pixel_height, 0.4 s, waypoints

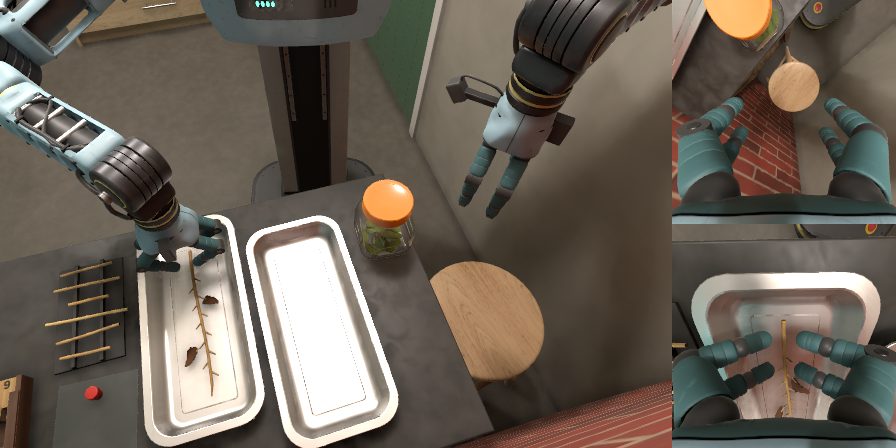R -242 613 305, 0 100 -1, 96 0 27, 20, tips 19 -18 109, 19 18 109, -19 18 109, -19 -18 110. L 208 446 344, 0 100 0, 49 1 87, 84, tips 18 50 131, 19 -50 131, -19 -50 131, -19 50 131. Base. Camera 635, 0 86 52, 100 0 0

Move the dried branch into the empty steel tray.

R172228096500500500539t500481511i500519511m500521511r500480511 L491175189t500500500m500500500r500500500
